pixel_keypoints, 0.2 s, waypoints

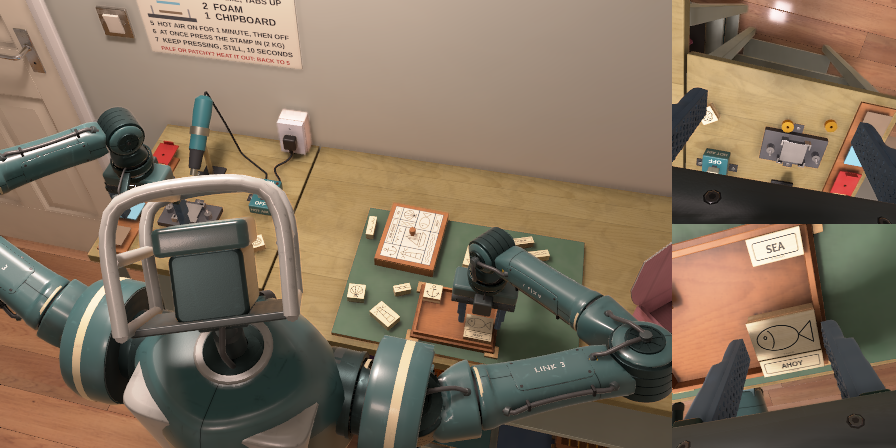R 270 177 1300, 6 64 76, 96 16 -21, 56. L -334 -16 1275, 6 64 77, -96 -17 22, 110. Base. Camera 1183, -6 -64 -77

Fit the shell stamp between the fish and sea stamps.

R641570488619621489652631491 L301418500 B500500500
